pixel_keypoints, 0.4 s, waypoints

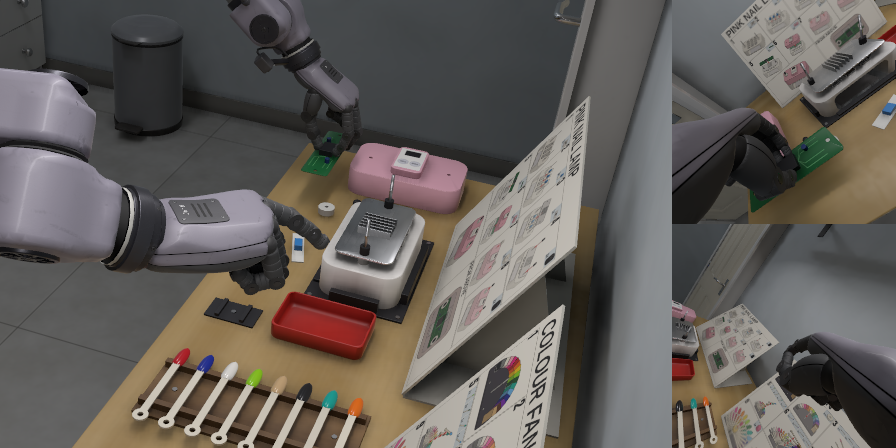R -62 54 783, 35 66 66, 83 -54 11, 0, tips 32 78 95, 26 110 122, 5 41 64, -11 37 59, -27 36 54. L -13 -129 1473, -9 84 54, -95 -24 22, 17, tips 15 -32 123, 22 -64 124, 5 -63 125, -12 -42 56, -28 -39 51. Base. Camera 759, 10 -84 -53

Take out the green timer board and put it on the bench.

R367450500t500501500i500500500m500500500r500500500l500500500 L486292538475386535488391538t502484494i499507498m500511495r500500500l500500500 B500500500
